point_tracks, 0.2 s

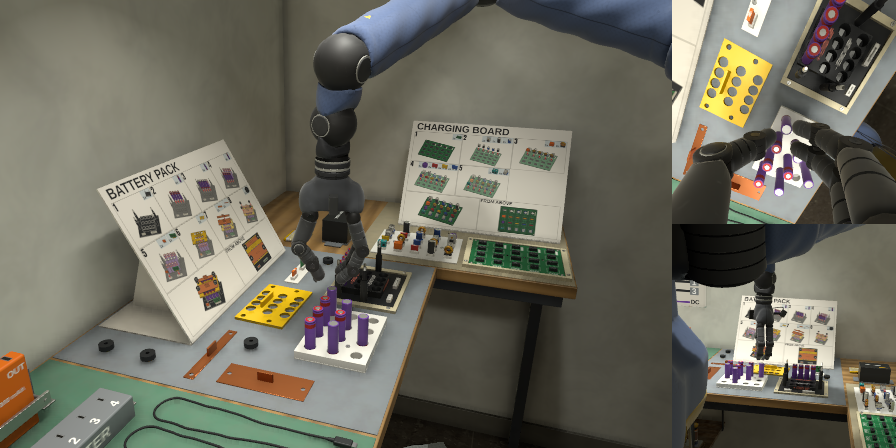R -10 83 948, -2 94 35, 100 0 7, 19, tips 0 -21 177, 15 20 178, -15 20 178. Base. Camera 1320, 1 -94 -35
0: (330.6, 205.7, 0.906)
1: (318.6, 269.0, 0.947)
2: (340.0, 268.8, 0.950)
3: (0.000, -0.021, 0.177)
4: (0.015, 0.020, 0.178)
5: (-0.015, 0.020, 0.178)
base: (0.000, 0.000, 0.000)

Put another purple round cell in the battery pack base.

0: (330.5, 214.6, 0.913)
1: (318.5, 277.1, 0.953)
2: (339.9, 276.9, 0.956)
